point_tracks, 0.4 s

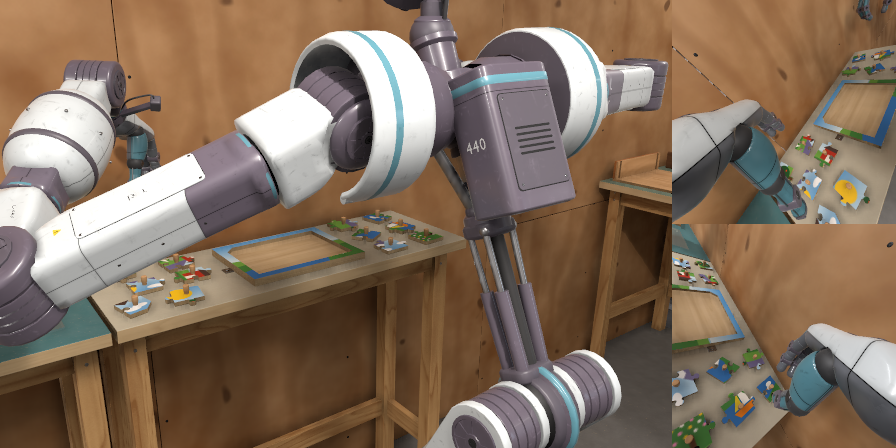R 174 -189 1712, -2 95 32, -93 -13 33, 33, tips 22 31 153, 33 85 155, 9 85 154. L -392 -81 1272, 3 93 37, 4 37 -93, 119, tips 21 14 152, 33 -129 154, 9 -130 154. Base. Camera 552, -1 -95 -31
0: (401.1, 109.7, 1.674)
1: (408.0, 154.8, 1.703)
2: (389.1, 152.8, 1.721)
3: (0.022, 0.031, 0.153)
4: (0.033, 0.085, 0.155)
5: (0.009, 0.085, 0.154)
10: (133.6, 125.2, 1.228)
11: (133.6, 194.6, 1.208)
12: (150.7, 173.2, 1.337)
13: (0.021, 0.014, 0.152)
14: (0.033, -0.129, 0.154)
15: (0.009, -0.130, 0.154)
base: (0.000, 0.000, 0.000)

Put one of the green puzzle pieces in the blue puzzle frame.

0: (401.2, 109.2, 1.674)
1: (408.1, 154.3, 1.703)
2: (389.1, 152.4, 1.720)
10: (139.0, 125.9, 1.258)
11: (136.3, 193.6, 1.237)
12: (157.4, 172.9, 1.367)
14: (0.033, -0.130, 0.154)
15: (0.008, -0.130, 0.154)
